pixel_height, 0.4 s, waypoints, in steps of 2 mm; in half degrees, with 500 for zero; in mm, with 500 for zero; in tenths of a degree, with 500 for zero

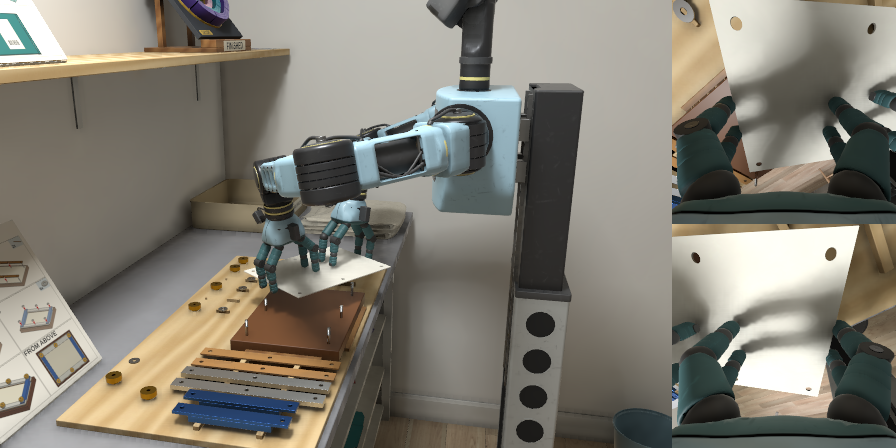R 22 478 1342, -12 99 -11, 73 16 66, 94, tips 19 -54 131, 19 56 131, -19 56 131, -19 -54 131. L -96 477 1231, 12 99 12, 74 -17 65, 94, tips 19 54 131, 19 -56 131, -19 -56 130, -19 55 131. Base. Camera 1403, 0 29 96, 100 0 0

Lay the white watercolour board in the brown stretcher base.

R333262463499461501485t500499500i500484502m500484502r500500500 L298286463500461498485t500500500i500516502m500515502r500500501 B500500500
